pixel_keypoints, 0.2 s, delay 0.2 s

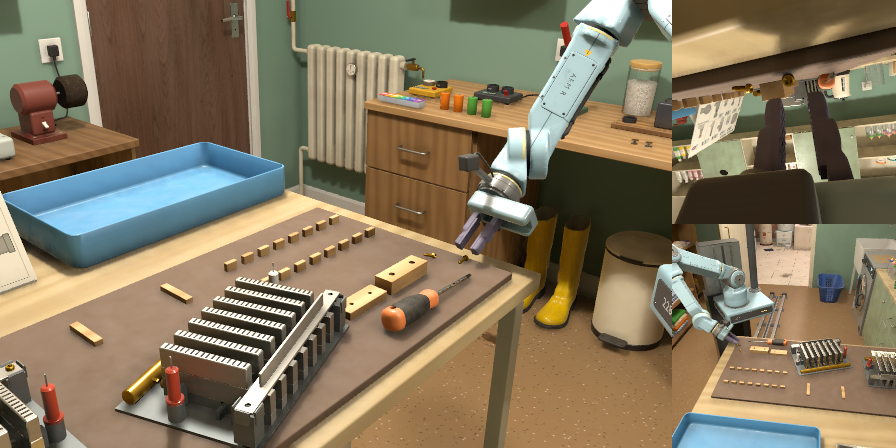R 202 28 1038, -59 75 -31, 71 29 -65, 17. Base. Camera 476, 1 -92 -40

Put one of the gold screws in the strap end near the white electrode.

R666453505618531505637542505 B500500500
